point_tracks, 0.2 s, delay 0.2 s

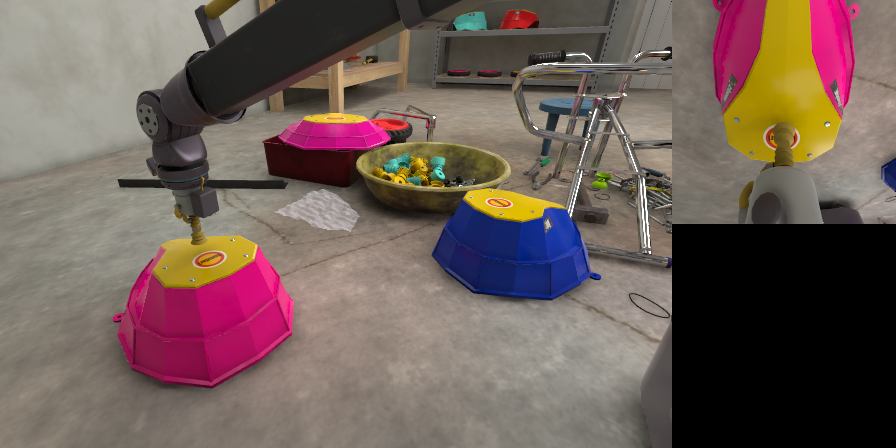R -214 27 576, 2 89 45, 47 -41 78, 0. Camera 443, -2 -89 -45
0: (182.1, 166.7, 0.522)
1: (193.4, 243.2, 0.568)
2: (203.1, 237.5, 0.584)

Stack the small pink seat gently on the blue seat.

0: (183.5, 174.3, 0.526)
1: (194.6, 249.6, 0.572)
2: (204.2, 243.8, 0.588)
